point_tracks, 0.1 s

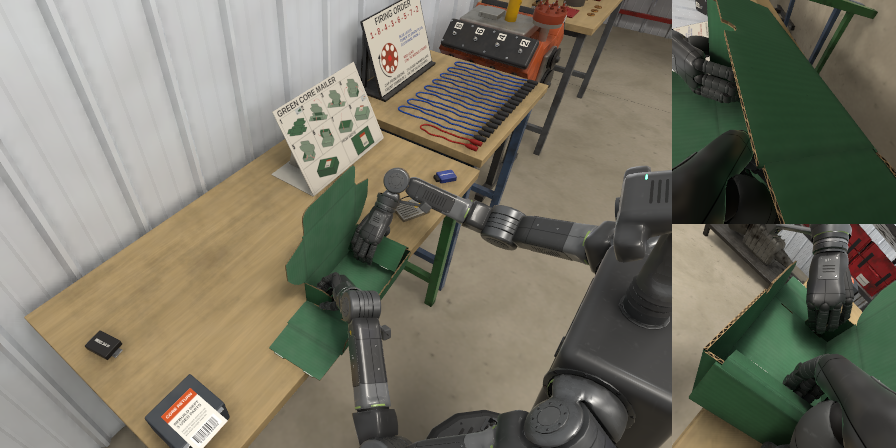R 108 84 1288, -5 70 71, -57 57 -60, 48, tips 15 16 125, 21 80 125, 4 77 125, -13 86 122, -28 81 109. L -27 204 1170, -65 40 64, -35 59 -73, 0, tips 14 -38 124, 21 -49 125, 6 -50 125, -11 -50 121, -27 -49 108. Base. Camera 1796, 0 -71 -71
0: (377.8, 223.1, 1.203)
1: (379.0, 245.4, 1.309)
2: (366.7, 259.8, 1.268)
3: (0.015, 0.016, 0.125)
4: (0.021, 0.080, 0.125)
5: (0.004, 0.077, 0.125)
6: (-0.013, 0.086, 0.122)
7: (-0.028, 0.081, 0.109)
10: (356.2, 287.2, 1.093)
11: (323.2, 304.4, 1.163)
12: (326.0, 298.9, 1.177)
13: (0.014, -0.038, 0.124)
14: (0.021, -0.049, 0.125)
15: (0.006, -0.050, 0.125)
16: (-0.011, -0.050, 0.121)
17: (-0.027, -0.049, 0.108)
base: (0.000, 0.000, 0.000)

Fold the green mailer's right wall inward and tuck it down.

0: (376.2, 223.0, 1.201)
1: (378.7, 244.4, 1.309)
2: (366.0, 260.1, 1.267)
3: (0.015, 0.014, 0.125)
4: (0.021, 0.081, 0.125)
5: (0.004, 0.080, 0.124)
6: (-0.013, 0.088, 0.122)
7: (-0.028, 0.082, 0.109)
10: (355.1, 287.9, 1.094)
11: (322.2, 305.4, 1.163)
12: (325.0, 299.8, 1.178)
13: (0.020, -0.077, 0.101)
14: (0.019, -0.027, 0.114)
15: (0.005, -0.038, 0.118)
16: (-0.011, -0.043, 0.117)
17: (-0.027, -0.048, 0.108)
